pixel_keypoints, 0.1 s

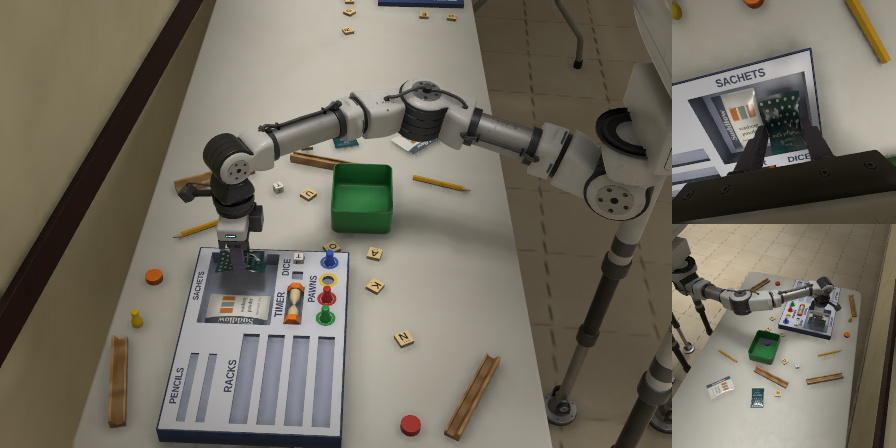R -169 59 1375, 1 72 69, 4 -69 72, 46. Base. Camera 1056, 1 -73 -69

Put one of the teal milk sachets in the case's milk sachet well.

R399474500403566502407531499 B500500500
